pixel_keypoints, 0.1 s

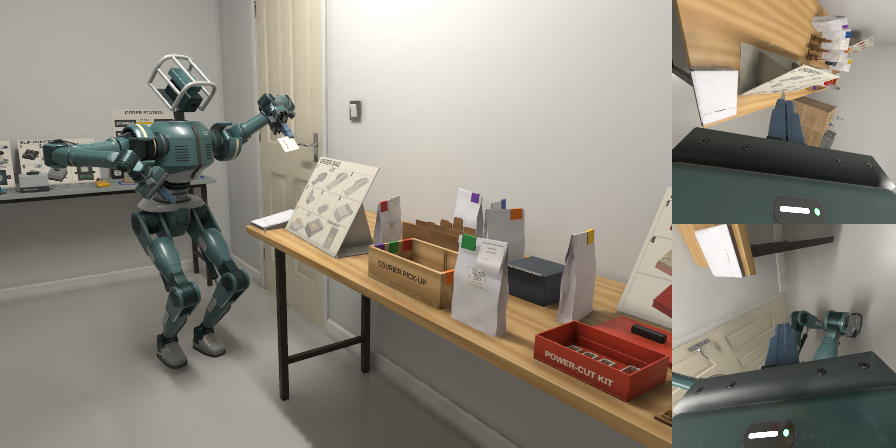R -583 -87 1766, 51 58 63, -51 80 -32, 0. L -179 -343 1943, 51 75 -43, 25 -61 -75, 0. Base. Camera 435, 0 -97 -22

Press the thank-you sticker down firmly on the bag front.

R311430500 L440339500454363498453373502 B496522498
